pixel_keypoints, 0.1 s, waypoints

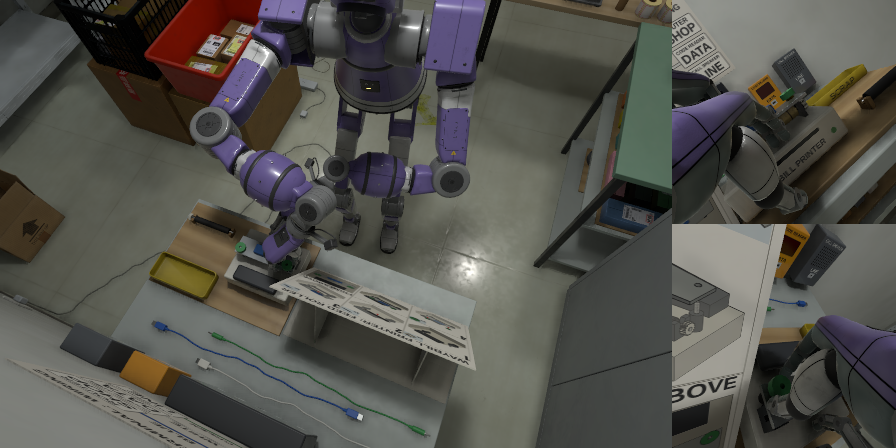R -121 99 1054, 6 45 89, -92 37 -12, 13, tips 15 28 125, 15 67 126, 6 44 74, -10 40 66. L -135 26 1156, -30 73 61, 62 -34 71, 60, tips 15 -9 124, 24 -85 126, 6 -85 125, -10 -40 66. Base. Camera 1086, -6 -45 -89

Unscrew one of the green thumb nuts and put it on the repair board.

R442529500453556500446561500t501511497i501490497m500500497r500500498 L460464504458507500442521510t500500500i500500500m499509500r500500500 B499499500
